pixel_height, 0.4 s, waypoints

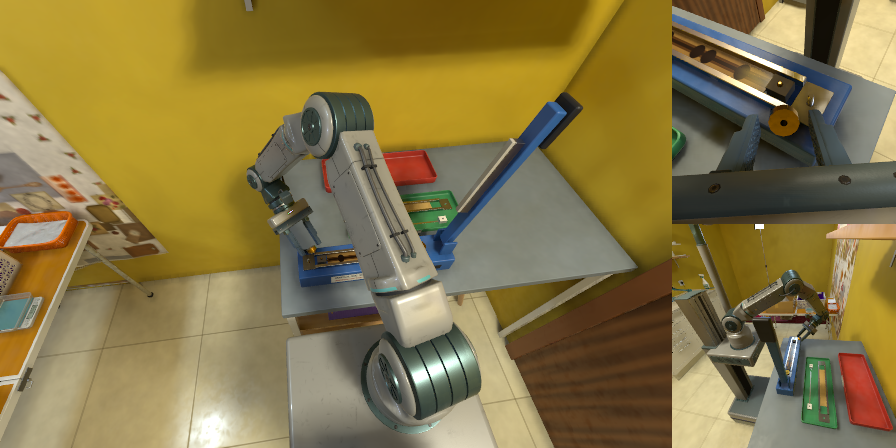R -73 680 418, 52 62 -59, -75 0 -66, 44. Base. Head -8 54. Camera 761, 0 81 59, 100 0 0

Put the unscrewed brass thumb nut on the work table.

R308245081500500500493 B500500500
